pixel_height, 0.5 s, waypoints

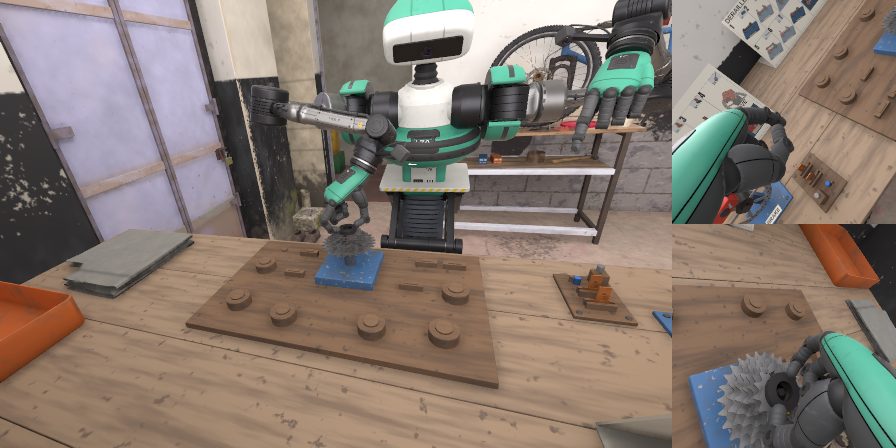R -5 303 600, 2 100 0, -93 1 -37, 19, tips 17 23 107, 17 70 107, 7 45 63, -10 43 57, -22 42 51. L 440 140 554, -1 100 0, 67 0 74, 0, tips 33 -78 94, 29 -110 122, 6 -40 64, -10 -38 59, -22 -37 54. Base. Camera 421, -4 43 90, 100 10 0

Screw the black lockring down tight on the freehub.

R347231115502622500499t499500500i500500500m500500500r500499500l500500500 L591138281500500500500t500500500i500499500m500501500r500500501l500500500 B500500500
